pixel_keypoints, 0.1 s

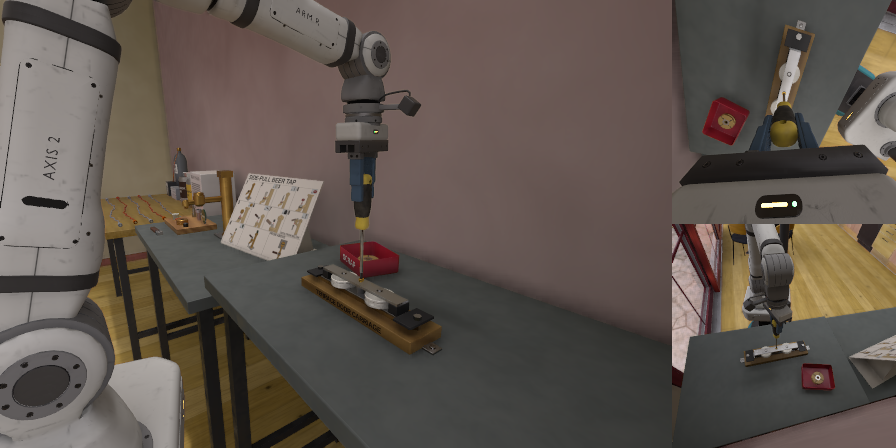R 49 -56 602, 1 97 24, -54 21 -81, 31. Camera 1170, 0 -97 -24

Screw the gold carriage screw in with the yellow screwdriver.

R527353502535454484517456519
